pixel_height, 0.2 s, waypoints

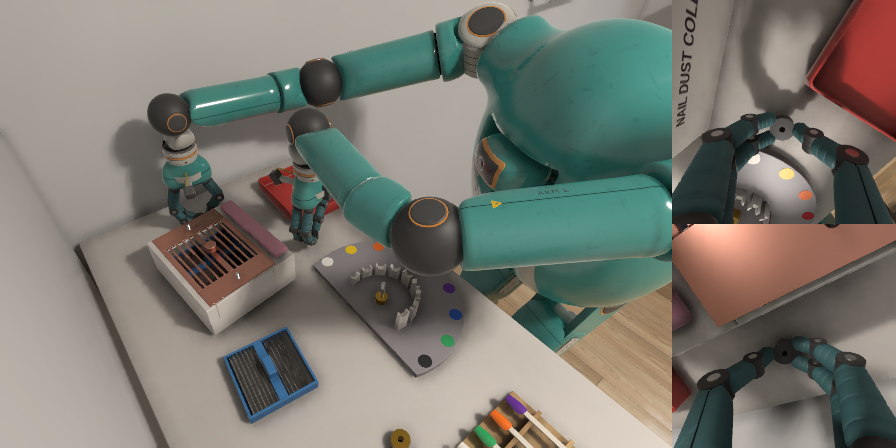R -277 599 645, 1 100 0, -92 1 -38, 17, tips 0 -18 145, 12 16 146, -12 15 146. L -36 595 596, 1 100 0, 44 0 90, 17, tips 0 17 145, 12 -17 147, -12 -16 146. Base. Camera 629, 1 69 72, 100 -2 0

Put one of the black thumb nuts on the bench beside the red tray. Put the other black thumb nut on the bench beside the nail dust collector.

R199217020500503501508t500495500i500505500m500505500 L311235020501508501508t500505500i500495500m500495500 B500500500
